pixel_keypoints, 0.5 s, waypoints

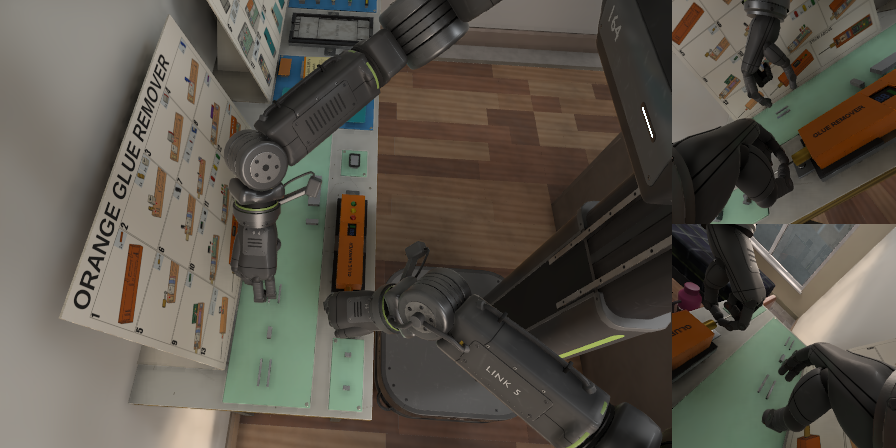R -103 81 679, -2 45 89, -7 89 -45, 45, tips 12 10 104, 19 69 105, 5 68 105, -8 34 56, -18 33 50. L 18 137 685, -3 30 95, 100 0 3, 0, tips 12 -33 90, 16 -44 92, 5 -38 53, -9 -36 47, -18 -35 43. Base. Camera 687, 2 -45 -89

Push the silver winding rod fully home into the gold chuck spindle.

R424530500437544501431607498t500500500i500500500m500500500r500500500l499500500 L515612500518627500502627500t502508500i499490500m500501505r500501504l500500501 B500500500
